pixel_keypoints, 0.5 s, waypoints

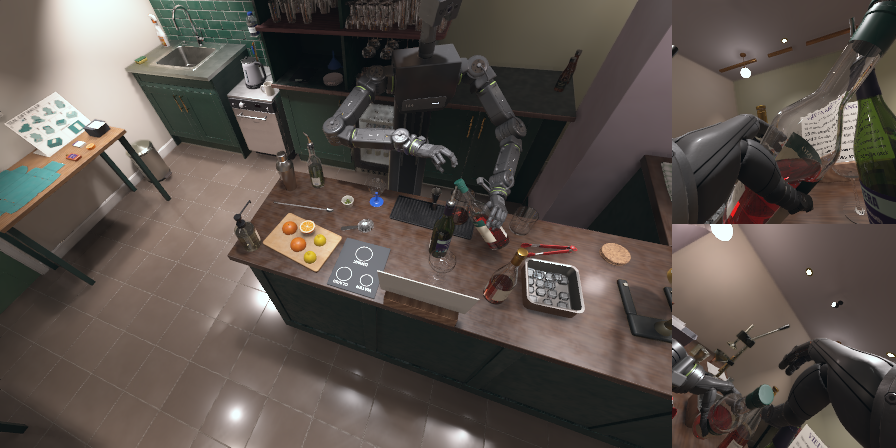R 402 -206 1126, 61 79 8, 36 -18 -92, 50, tips 13 7 104, 20 70 105, 5 71 105, -8 34 56, -17 33 50. L 542 -7 1149, -54 83 15, -3 -20 98, 70, tips 13 5 104, 18 -83 106, 4 -74 107, -12 -74 104, -23 -79 90. Base. Camera 1141, -10 -61 -79

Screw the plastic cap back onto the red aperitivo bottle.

R590373500602419504618407496t500499500i500500500m500499500l500500500 L676478505645508479663522506t503442490i500527501m500518496r500505500l500500500 B500500500
